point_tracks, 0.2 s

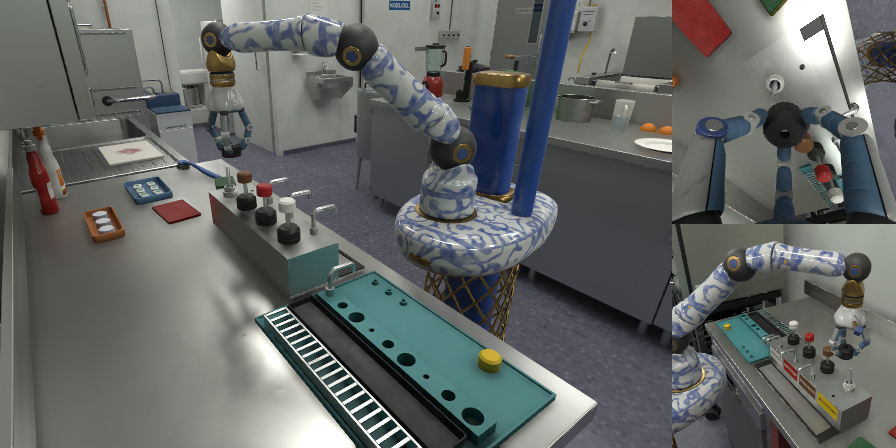R -271 -199 1085, 1 91 42, 91 16 -38, 43, tips 0 -29 146, 26 15 146, -25 15 146. Base. Camera 1429, -1 -90 -43
0: (223.7, 97.1, 1.034)
1: (219.6, 144.2, 1.097)
2: (239.5, 146.6, 1.073)
3: (0.000, -0.029, 0.146)
4: (0.026, 0.015, 0.146)
5: (-0.025, 0.015, 0.146)
base: (0.000, 0.000, 0.000)

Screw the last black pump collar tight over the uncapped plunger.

0: (220.0, 101.7, 1.054)
1: (218.0, 147.9, 1.114)
2: (232.8, 149.9, 1.096)
3: (0.000, -0.012, 0.140)
4: (0.006, 0.002, 0.137)
5: (-0.007, 0.004, 0.137)
